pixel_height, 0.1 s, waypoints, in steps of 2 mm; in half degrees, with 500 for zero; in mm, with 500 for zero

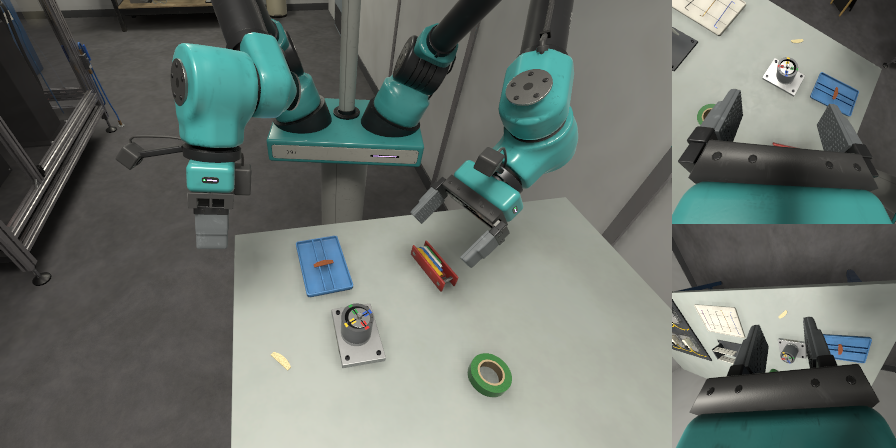R -161 366 346, -10 92 -38, -23 35 91, 46. L 169 390 369, -66 62 -42, -53 1 85, 94. Camera 1431, 1 71 70, 100 -2 0

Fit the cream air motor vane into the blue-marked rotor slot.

R247290493524578474500 L454227524501500499500
